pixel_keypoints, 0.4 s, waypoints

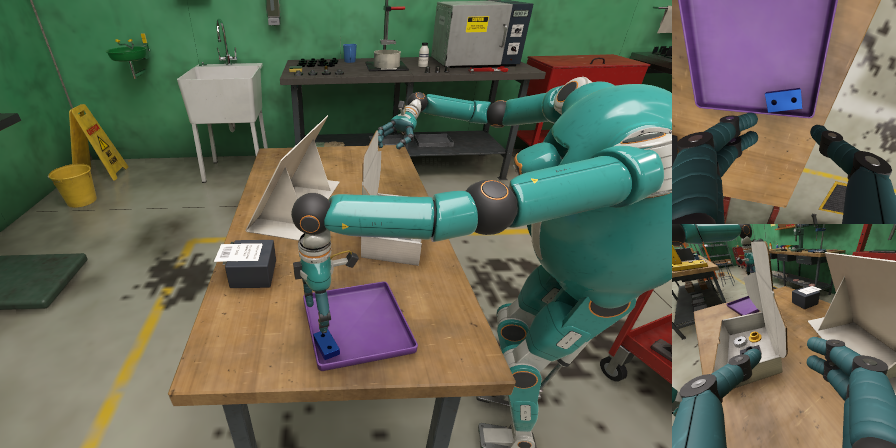R 183 -271 1315, -49 74 -47, -85 -27 46, 50, tips 0 -34 145, 12 33 146, -12 33 147. L -35 180 797, 2 84 54, 26 52 -82, 58, tips 0 38 146, 12 -37 147, -12 -37 147. Base. Camera 1495, -2 -84 -54

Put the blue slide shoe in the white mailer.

R567346500t500500500i500500500m500500500 L488596546499685535483636549t500509500i500490500m500490500 B500500500
